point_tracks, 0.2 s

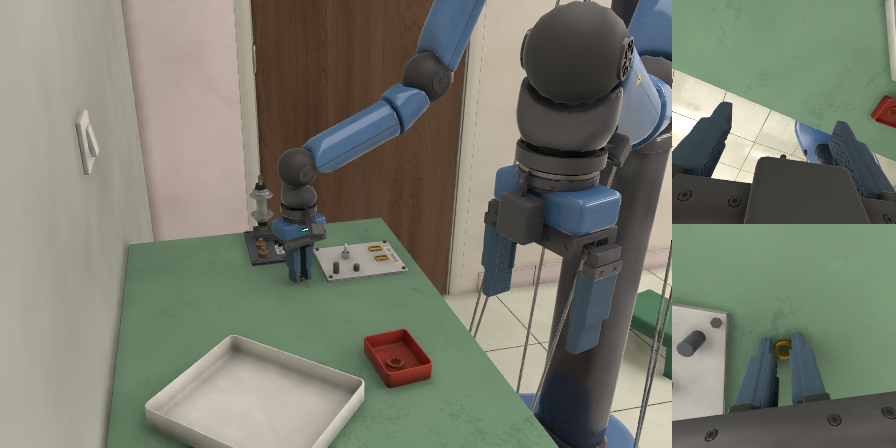R -72 99 1260, 0 91 42, -82 24 -52, 16. L 181 74 567, 0 91 42, -48 -36 80, 94. Base. Camera 631, 0 -91 -42
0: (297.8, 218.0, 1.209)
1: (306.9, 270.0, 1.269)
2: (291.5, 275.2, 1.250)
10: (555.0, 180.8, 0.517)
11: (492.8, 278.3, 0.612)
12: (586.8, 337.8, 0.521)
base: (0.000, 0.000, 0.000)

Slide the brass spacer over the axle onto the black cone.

0: (295.4, 201.1, 1.202)
1: (301.1, 255.1, 1.258)
2: (293.2, 258.4, 1.246)
10: (555.0, 180.7, 0.517)
11: (492.8, 278.2, 0.612)
12: (586.8, 337.7, 0.521)
